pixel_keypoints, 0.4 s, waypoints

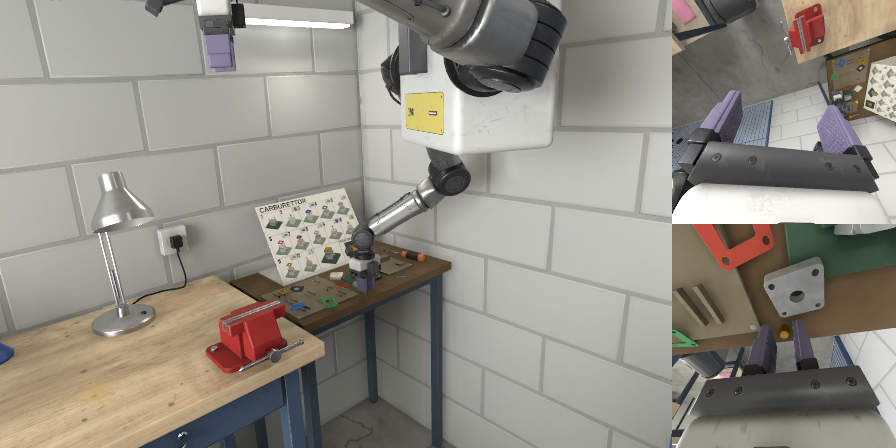R 99 205 1482, 6 96 27, 77 -21 60, 23. L -202 -288 803, 6 96 27, -16 -26 95, 94. Base. Camera 618, -6 -96 -27

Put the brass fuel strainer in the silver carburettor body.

R527543501526595504532591498 B500500500
